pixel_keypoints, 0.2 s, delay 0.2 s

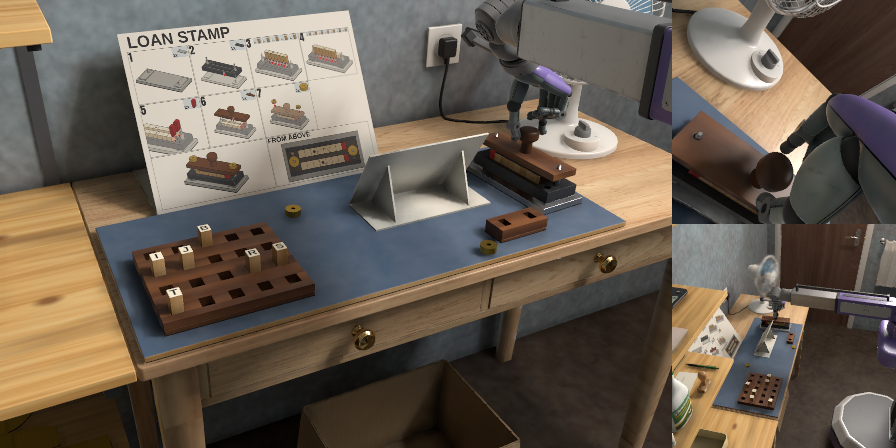R 329 -160 1183, -4 88 47, 87 -20 45, 24, tips 15 17 122, 15 77 123, 6 36 86, -9 31 78, -18 32 70. Base. Camera 566, 1 -87 -50

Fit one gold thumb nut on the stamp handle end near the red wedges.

R707225486686334487703330486t500499500i500500500m500500500r500500499l500500500 B500500500
